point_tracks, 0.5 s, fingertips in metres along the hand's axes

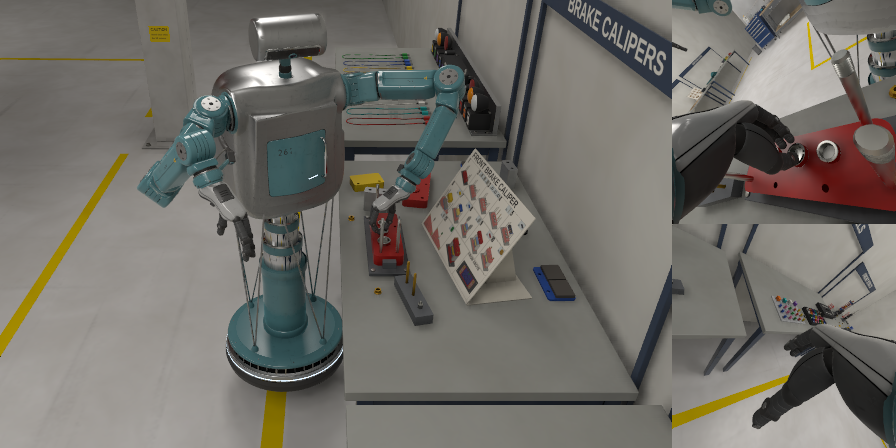R -223 39 1362, -1 85 53, 65 41 -64, 96, tips 15 -12 123, 21 106 124, 4 106 125. L 142 9 1885, -3 86 52, 86 -24 45, 16, tips 16 -33 124, 24 -63 126, 6 -65 126. Base. Camera 1074, 1 -85 -53
0: (229.5, 193.2, 1.299)
1: (219.9, 229.9, 1.399)
2: (248.6, 252.3, 1.325)
3 thumb: (0.015, -0.012, 0.123)
4 index: (0.021, 0.106, 0.124)
5 middle: (0.004, 0.106, 0.125)
10: (384.4, 191.3, 1.823)
11: (386.3, 224.6, 1.893)
12: (376.6, 227.4, 1.877)
13 thumb: (0.016, -0.033, 0.124)
14 index: (0.024, -0.063, 0.126)
15 middle: (0.006, -0.065, 0.126)
base: (0.000, 0.000, 0.000)

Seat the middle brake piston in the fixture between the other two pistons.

0: (229.9, 193.4, 1.299)
1: (220.2, 230.0, 1.400)
2: (249.0, 252.4, 1.325)
10: (385.7, 194.9, 1.836)
11: (390.1, 226.8, 1.911)
12: (376.9, 231.0, 1.889)
13 thumb: (0.014, -0.018, 0.126)
15 middle: (0.006, -0.063, 0.125)
